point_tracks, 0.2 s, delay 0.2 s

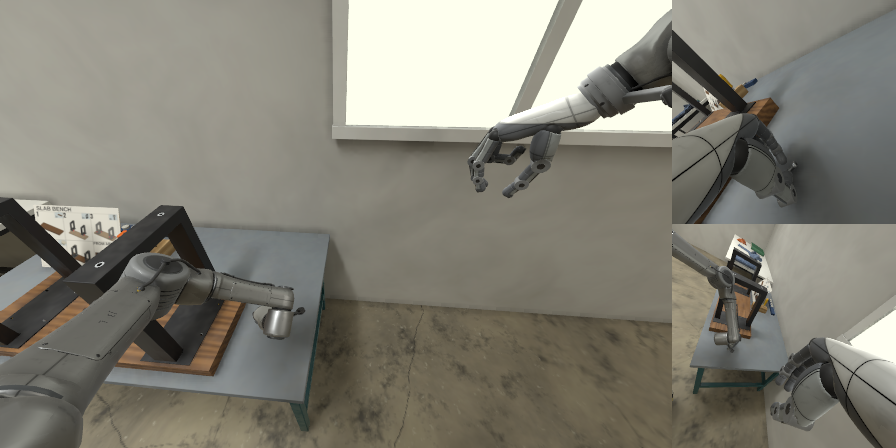R 281 -67 394, 0 79 61, -78 -38 49, 24, tips 15 30 134, 25 71 135, 7 71 135, -11 43 71. L -248 381 850, -7 75 66, 71 51 -49, 3, tips 17 -37 122, 19 -64 124, 7 -47 80, -11 -43 71. Base. Head -2 37. Camera 1490, 0 -79 -61
0: (531.8, 109.8, 0.320)
1: (509.7, 188.7, 0.383)
2: (481.2, 181.3, 0.405)
3: (0.015, 0.030, 0.134)
4: (0.025, 0.071, 0.135)
5: (0.007, 0.071, 0.135)
6: (-0.011, 0.043, 0.071)
10: (265.5, 307.7, 0.771)
11: (271.4, 325.6, 0.845)
12: (268.0, 321.2, 0.856)
13: (0.017, -0.037, 0.122)
14: (0.019, -0.064, 0.124)
15: (0.007, -0.047, 0.080)
16: (-0.011, -0.043, 0.071)
base: (0.000, 0.000, 0.000)
head: (-0.036, 0.652)

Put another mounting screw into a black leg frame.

0: (531.8, 109.8, 0.320)
1: (509.8, 188.7, 0.383)
2: (481.3, 181.3, 0.405)
3: (0.016, 0.030, 0.134)
10: (265.9, 308.6, 0.774)
11: (271.7, 326.2, 0.848)
12: (268.3, 321.9, 0.860)
16: (-0.011, -0.044, 0.071)
